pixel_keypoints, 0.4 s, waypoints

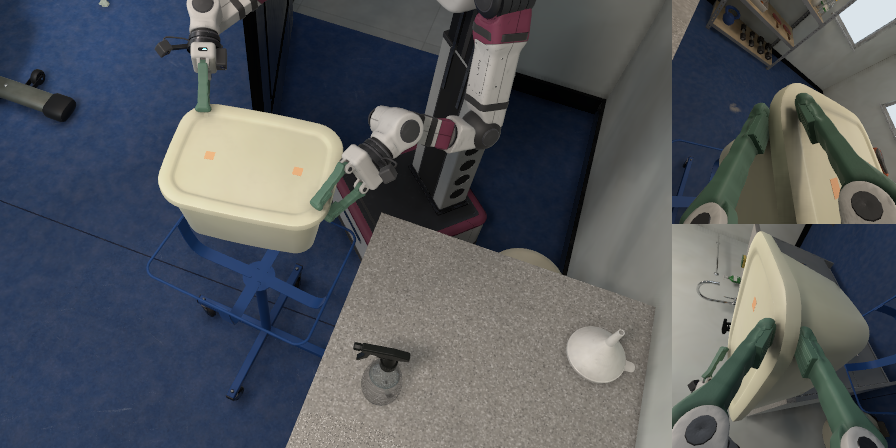R -264 -232 1325, 2 99 -15, -13 15 98, 18. L -21 -30 1220, -69 72 -11, -45 -53 -72, 24. Camera 2144, 4 -50 -87

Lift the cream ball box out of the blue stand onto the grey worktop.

R407273486421355495420360482 L600385522567461523571468509
